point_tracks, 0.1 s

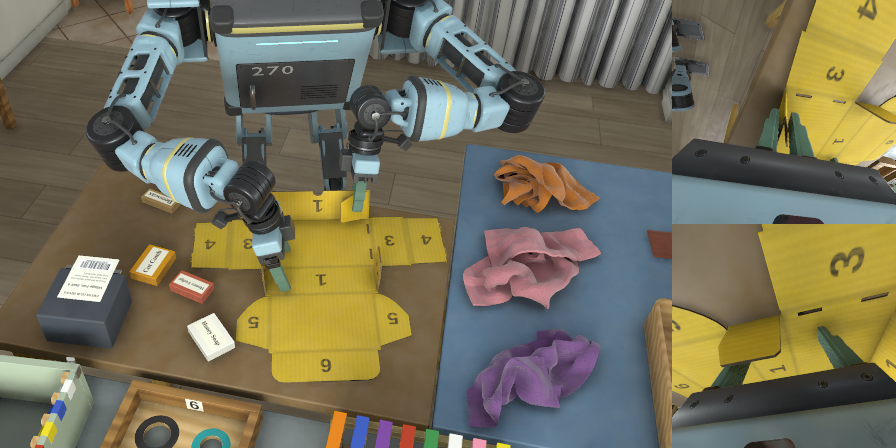R -100 80 1370, 23 69 69, -5 -70 71, 90. L 43 -43 1463, -11 86 49, 10 50 -86, 15. Camera 1033, 2 -71 -70
0: (264.1, 221.5, 1.287)
1: (283.1, 286.2, 1.330)
2: (283.0, 243.9, 1.409)
10: (363.5, 148.6, 1.404)
11: (357.0, 206.1, 1.448)
12: (354.9, 198.1, 1.478)

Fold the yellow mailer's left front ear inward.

0: (264.5, 223.3, 1.290)
1: (283.3, 287.7, 1.335)
2: (283.3, 245.2, 1.413)
10: (359.0, 148.2, 1.407)
11: (352.2, 204.9, 1.454)
12: (350.6, 198.4, 1.478)
